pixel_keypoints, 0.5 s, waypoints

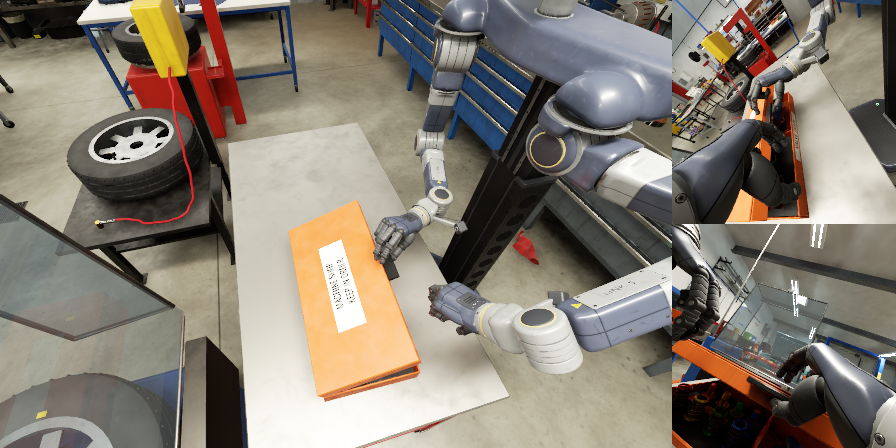R 122 87 757, -54 84 4, -53 -30 -79, 30, tips 15 23 124, 23 68 125, 6 68 125, -10 40 66, -22 39 60. L 241 193 645, -2 59 81, 49 71 -51, 54, tips 14 -12 124, 24 -82 125, 7 -81 125, -10 -40 66, -21 -39 60. Base. Camera 817, -1 -63 -77

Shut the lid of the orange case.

R578508548554567546549562553t500502499i500501500m500500500r500500500l500500500 L633599500623655503601614498t500500500i500500500m500501500r500500499l500500500 B500500500
